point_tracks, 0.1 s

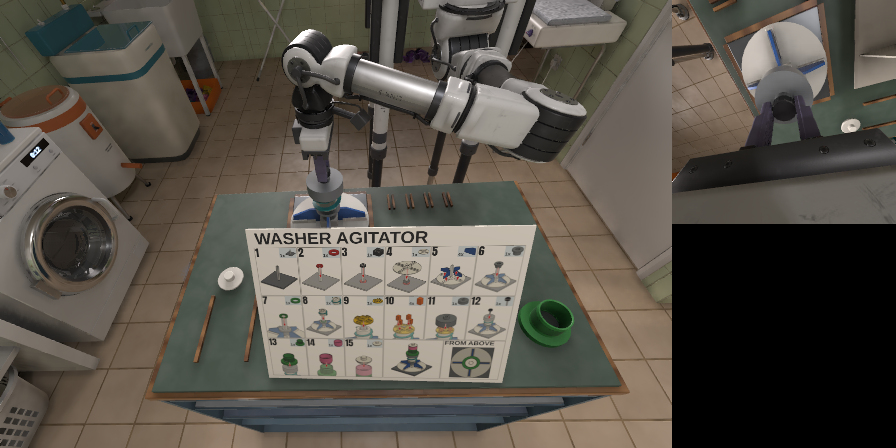R -27 -114 638, 7 62 78, -9 79 -61, 28. Base. Camera 627, -7 -62 -78
0: (315.5, 118.7, 0.544)
1: (323.7, 161.7, 0.653)
2: (321.0, 177.1, 0.623)
base: (0.000, 0.000, 0.000)

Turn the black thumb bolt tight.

0: (315.6, 118.4, 0.544)
1: (324.1, 159.2, 0.658)
2: (320.7, 179.1, 0.619)
